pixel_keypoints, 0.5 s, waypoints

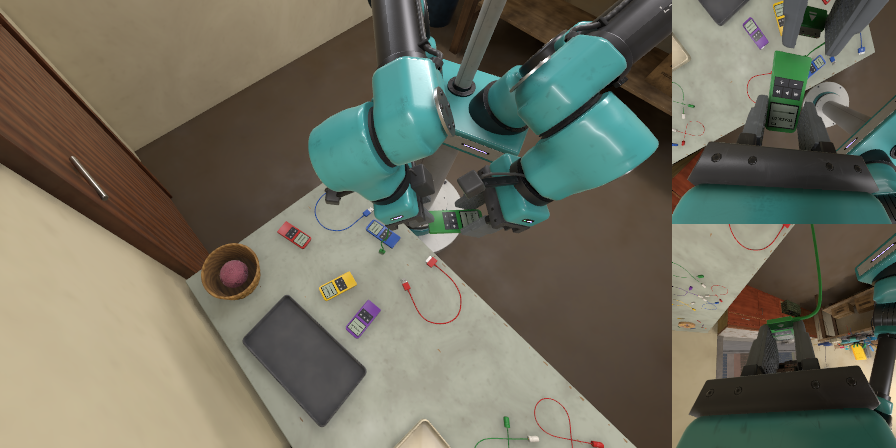R 130 -23 515, 59 33 74, -3 -90 43, 25. L 218 -12 522, -40 41 82, -3 -90 44, 39. Camera 805, -3 -43 -90

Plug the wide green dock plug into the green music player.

R544427500583492504579463496 L702429499631468496637508504
